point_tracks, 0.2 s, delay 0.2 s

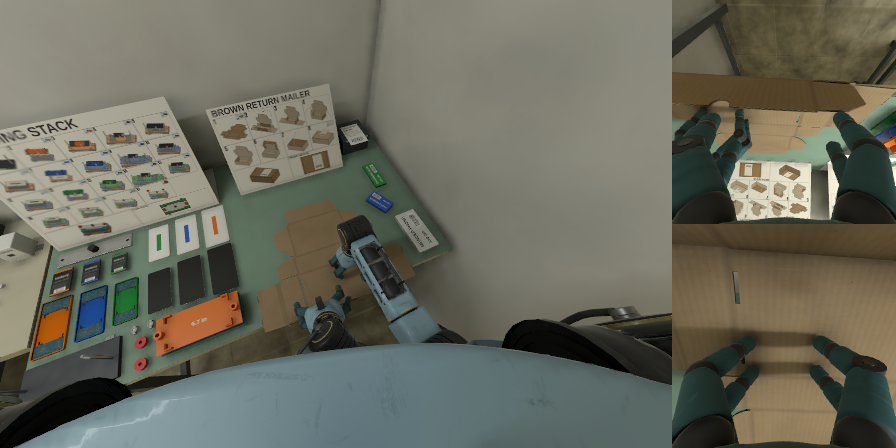R 44 133 751, 0 52 86, -91 35 -21, 58, tips 19 -37 131, 19 38 131, -19 37 131, -19 -37 131. L -40 208 622, -17 0 99, -93 34 -16, 112, tips 19 60 132, 19 -72 127, -19 -57 132, -19 58 132. Base. Head -7 59. Camera 1579, 0 -52 -86
0: (351.4, 249.2, 0.648)
1: (360.2, 260.6, 0.759)
2: (337.8, 270.2, 0.742)
3: (0.019, -0.037, 0.131)
4: (0.019, 0.038, 0.131)
5: (-0.019, 0.037, 0.131)
6: (-0.019, -0.037, 0.131)
10: (325.6, 321.2, 0.504)
11: (295.5, 312.8, 0.612)
12: (342.8, 293.0, 0.633)
13: (0.019, 0.060, 0.132)
14: (0.019, -0.072, 0.127)
15: (-0.019, -0.057, 0.132)
16: (-0.019, 0.058, 0.132)
base: (0.000, 0.000, 0.000)
head: (-0.119, 1.030)

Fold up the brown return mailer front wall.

0: (350.9, 251.1, 0.631)
1: (360.0, 262.6, 0.742)
2: (337.1, 272.2, 0.726)
4: (0.019, 0.037, 0.131)
10: (269.8, 312.2, 0.477)
11: (272.6, 320.8, 0.595)
12: (311.4, 285.5, 0.591)
13: (0.019, 0.067, 0.131)
14: (0.019, -0.066, 0.132)
15: (-0.019, -0.066, 0.131)
16: (-0.019, 0.066, 0.131)
